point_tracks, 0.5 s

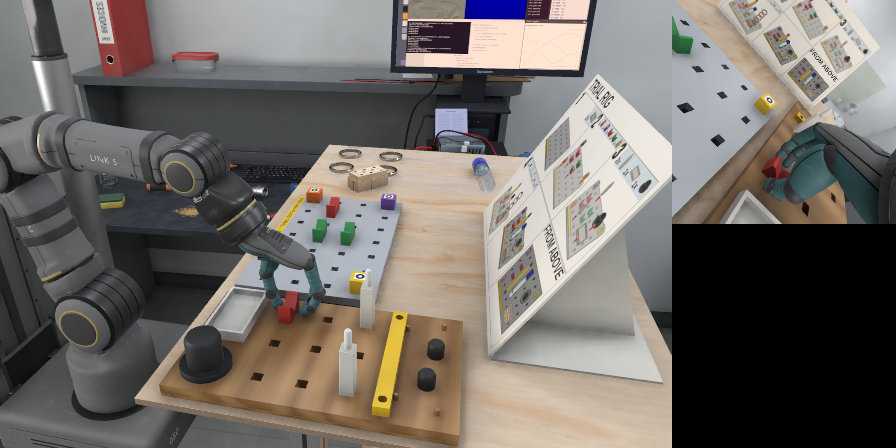R -58 103 710, 1 90 44, 97 9 -20, 26, tips 13 20 104, 18 59 105, 3 58 105. Base. Camera 438, -1 -90 -44
0: (286.6, 219.4, 0.657)
1: (274.4, 299.4, 0.714)
2: (307.6, 303.7, 0.705)
3: (0.013, 0.020, 0.104)
4: (0.018, 0.059, 0.105)
5: (0.003, 0.058, 0.105)
base: (0.000, 0.000, 0.000)

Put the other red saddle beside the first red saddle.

0: (285.7, 220.2, 0.658)
1: (276.7, 300.5, 0.714)
2: (303.7, 303.9, 0.707)
3: (0.013, 0.024, 0.104)
4: (0.018, 0.054, 0.105)
5: (0.003, 0.054, 0.105)
